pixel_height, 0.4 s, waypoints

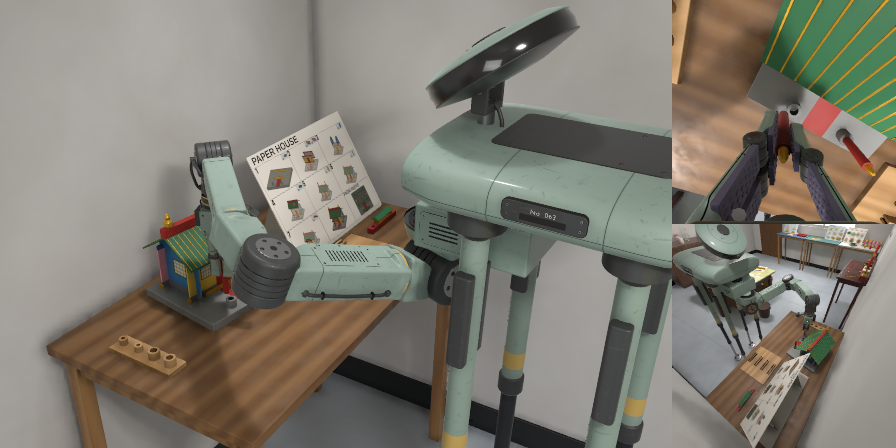R -248 760 1299, 0 100 -1, 18 1 98, 11. Base. Camera 893, -1 45 89, 100 1 0

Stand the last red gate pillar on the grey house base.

R228268117501500500498 B500500500
